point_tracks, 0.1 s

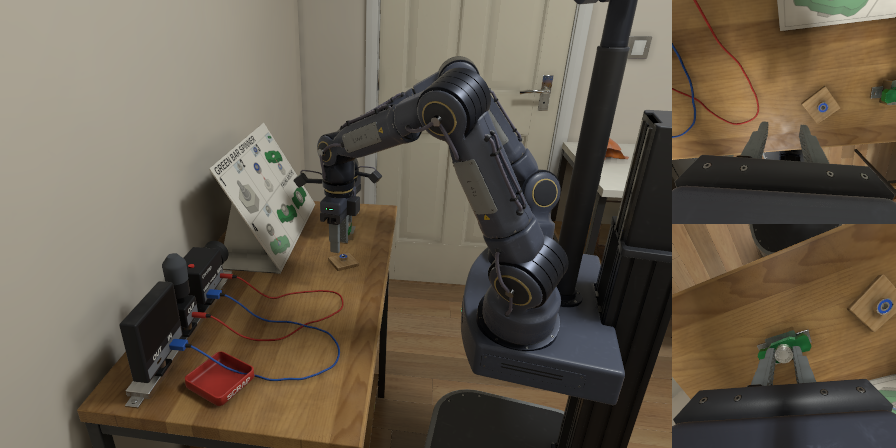R 27 -9 1368, 1 90 44, -39 41 -82, 25. L 7 41 1135, 1 90 44, 34 -41 84, 44. Base. Camera 631, -1 -90 -43
0: (344.7, 179.0, 1.315)
1: (347.8, 216.4, 1.386)
2: (341.7, 223.0, 1.349)
10: (337.6, 192.4, 1.083)
11: (342.8, 234.8, 1.162)
12: (333.3, 247.2, 1.108)
base: (0.000, 0.000, 0.000)

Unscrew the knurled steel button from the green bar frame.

0: (344.8, 178.9, 1.315)
1: (344.6, 218.1, 1.376)
2: (345.6, 221.2, 1.358)
10: (337.7, 192.4, 1.083)
11: (342.8, 234.8, 1.163)
12: (333.3, 247.2, 1.108)
